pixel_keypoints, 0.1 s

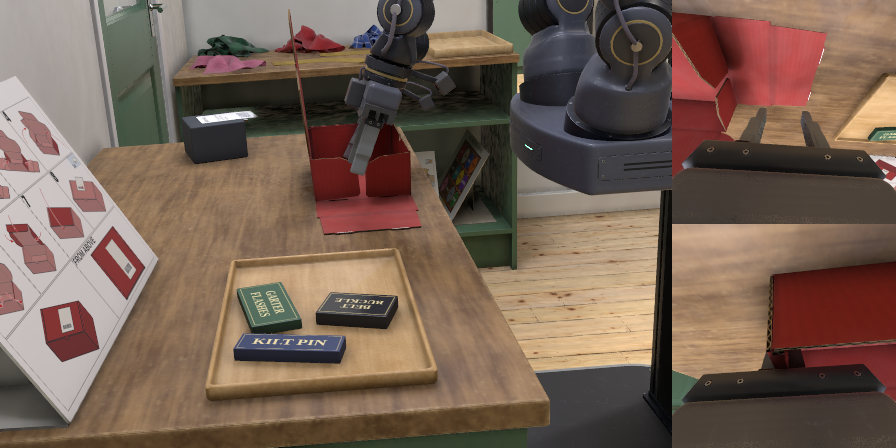R 27 -135 1614, -43 86 27, 5 32 -95, 9. L 32 -93 1268, -30 91 28, 4 31 -95, 50. Base. Camera 407, -6 -95 -31

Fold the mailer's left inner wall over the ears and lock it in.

R542308500513391497513396502 L536320472525453475522434476 B500500500
